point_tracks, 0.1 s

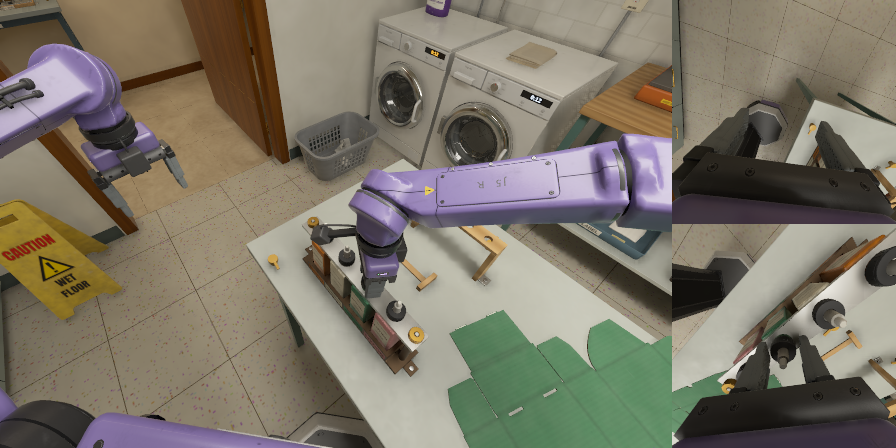R 64 104 545, 0 63 78, -11 -78 62, 42. L -342 -57 549, -1 63 78, 71 -55 45, 94. Base. Camera 650, 0 -62 -78
0: (376.3, 241.5, 0.452)
1: (372.6, 294.0, 0.526)
2: (366.6, 264.2, 0.565)
10: (116.4, 138.1, 0.456)
11: (181.7, 178.0, 0.575)
12: (121.8, 208.5, 0.524)
base: (0.000, 0.000, 0.000)

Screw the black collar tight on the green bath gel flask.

0: (376.0, 241.4, 0.452)
1: (370.6, 284.5, 0.538)
2: (367.9, 272.7, 0.553)
10: (116.5, 138.1, 0.456)
11: (181.8, 178.0, 0.575)
12: (121.9, 208.5, 0.524)
base: (0.000, 0.000, -0.001)
